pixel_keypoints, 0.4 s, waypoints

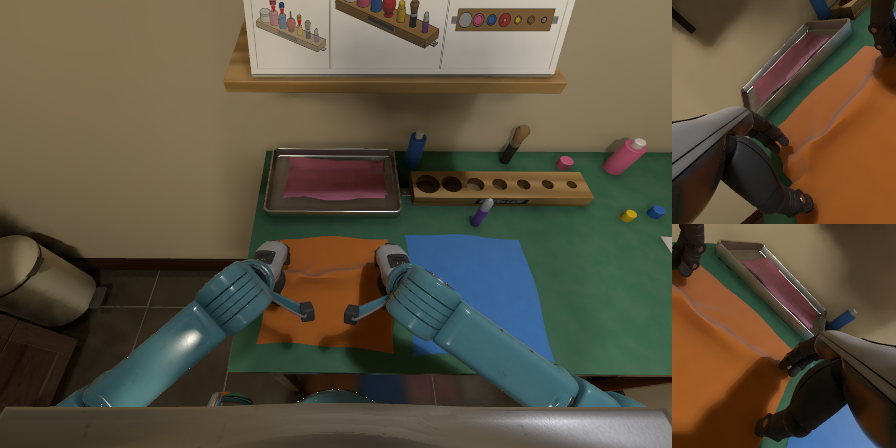R 91 113 601, 0 55 84, 1 -84 55, 68, tips 14 6 125, 22 88 126, 4 90 125. L -106 107 603, 0 54 84, -1 84 -54, 67, tips 14 -6 125, 22 -89 126, 4 -88 126. Base. Head 0 57. Camera 1361, 0 -54 -84

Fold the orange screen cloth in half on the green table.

R556540501548620498545551504t501495500i499503499m500501500 L433533504442614500447545507t501504499i500496500m500497500 B500500500 E501500
